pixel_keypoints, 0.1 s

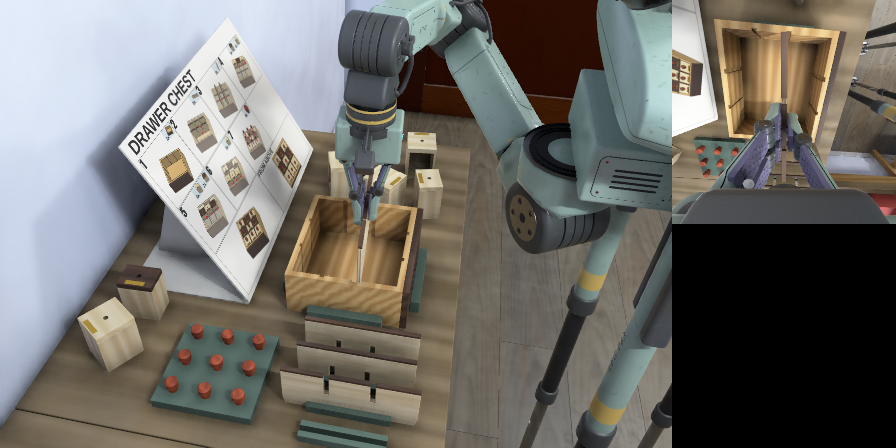R 43 -24 900, -1 76 65, 99 9 -10, 5. Base. Camera 720, 0 -76 -65

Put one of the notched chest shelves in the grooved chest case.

R532364516522468516537471516 B500500500
